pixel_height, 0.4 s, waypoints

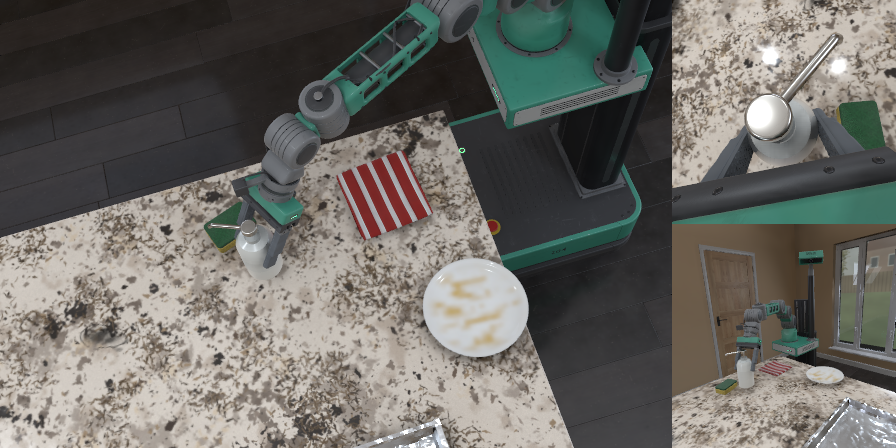R -308 1551 687, -38 85 -36, -69 0 73, 72. Camera 1685, -9 90 42, 99 10 0

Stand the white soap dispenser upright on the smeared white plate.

R253242151499500501490
